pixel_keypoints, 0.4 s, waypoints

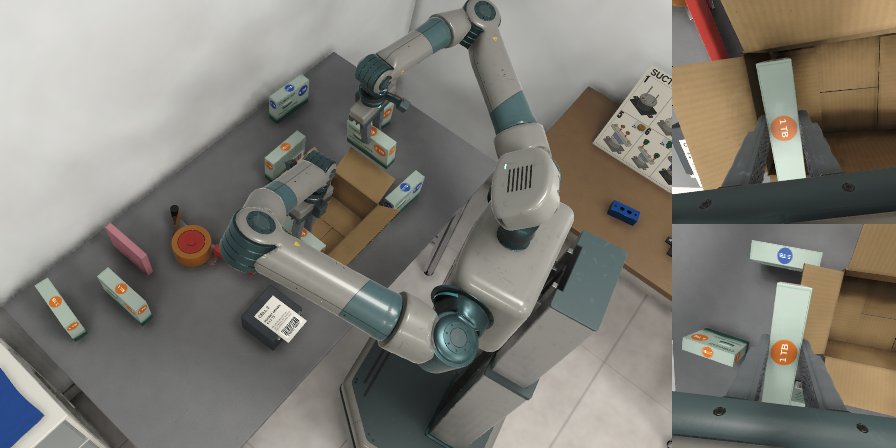R 95 -245 1656, 3 40 92, -65 70 -29, 35. L -93 29 1638, -19 61 77, 62 -53 58, 35. Base. Camera 1574, 8 -51 -86

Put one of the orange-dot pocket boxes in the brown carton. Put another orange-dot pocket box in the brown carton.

R535326500539355499529372500 L470488524468522521458536525 B500500500
